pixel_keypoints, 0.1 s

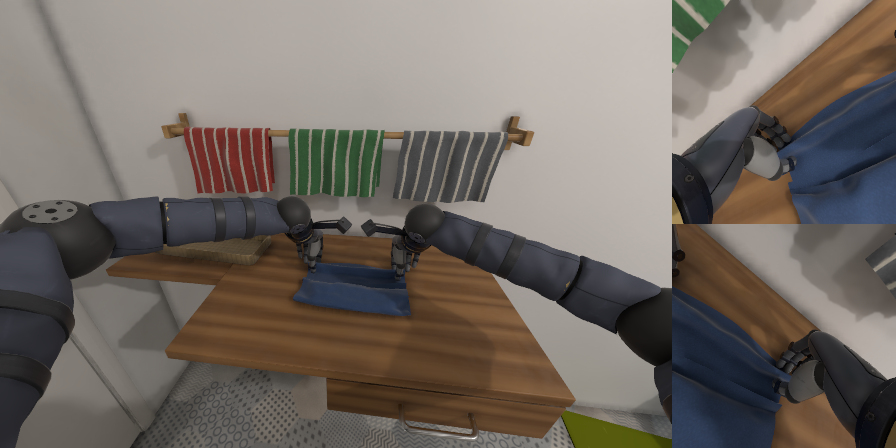R 158 121 644, -1 88 47, 10 -47 88, 16, tips 15 28 124, 21 60 125, 4 59 125, -12 60 122, -28 61 109. L -57 106 672, 0 88 47, -14 47 -87, 22, tips 15 -26 124, 21 -64 125, 4 -63 125, -12 -56 122, -28 -60 109. Base. Head 5 28. Camera 1224, 0 -88 -47

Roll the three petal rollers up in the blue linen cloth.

R566510504561575509559565498t500504500i500495500m500495500r500494500l500495500 L476500503477563508480552497t500495500i500504500m500504500r500506499l501506500
